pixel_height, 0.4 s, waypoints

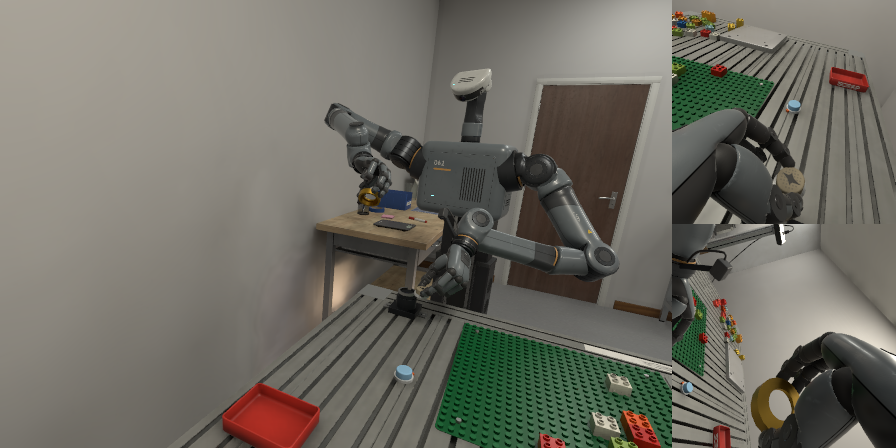R 94 130 903, -27 67 -69, 57 -47 -68, 49, tips 17 14 124, 27 81 125, 6 78 124, -14 43 56. L 237 335 800, -68 74 6, -7 -14 99, 13, tips 16 -27 123, 25 -67 125, 6 -45 64, -13 -42 57. Base. Camera 426, 1 23 97, 100 -6 0

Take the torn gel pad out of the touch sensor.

R369194296500500500485t502522496i499488499m500490498r500500500 L418313055500491502487t502487496i499512496m500500500r500499499 B500500500
